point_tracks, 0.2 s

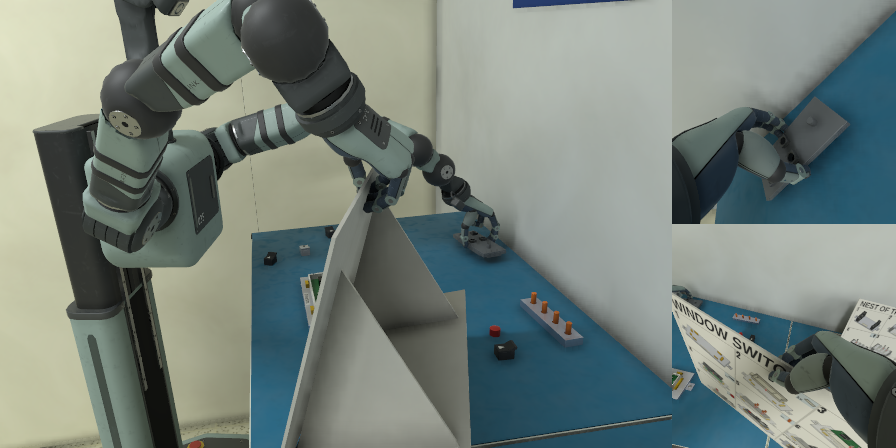R 37 -38 589, -11 58 81, 98 22 -3, 0, tips 13 32 104, 18 42 105, 4 42 105, -11 41 102. L 328 38 1254, 5 94 35, -96 15 -25, 51, tips 12 -7 105, 19 -71 105, 5 -71 105, -8 -34 49. Base. Camera 517, -6 -94 -35
0: (390.4, 104.0, 0.491)
1: (360.4, 185.9, 0.589)
2: (378.6, 190.0, 0.588)
3: (0.013, 0.032, 0.104)
4: (0.018, 0.042, 0.105)
5: (0.004, 0.042, 0.105)
6: (-0.011, 0.041, 0.102)
10: (479.7, 189.3, 1.213)
11: (463.8, 241.9, 1.245)
12: (491.5, 237.0, 1.263)
13: (0.012, -0.007, 0.105)
14: (0.019, -0.071, 0.105)
15: (0.005, -0.071, 0.105)
16: (-0.008, -0.034, 0.049)
base: (0.000, 0.000, 0.000)

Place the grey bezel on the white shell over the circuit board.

0: (389.6, 103.0, 0.491)
1: (359.5, 185.0, 0.589)
2: (378.1, 189.2, 0.588)
3: (0.014, 0.059, 0.090)
4: (0.016, 0.024, 0.094)
5: (0.004, 0.036, 0.102)
6: (-0.010, 0.037, 0.100)
10: (477.6, 174.3, 1.197)
11: (464.4, 227.4, 1.231)
12: (486.7, 223.8, 1.245)
13: (0.013, -0.020, 0.104)
14: (0.019, -0.064, 0.105)
15: (0.005, -0.064, 0.104)
16: (-0.008, -0.034, 0.048)
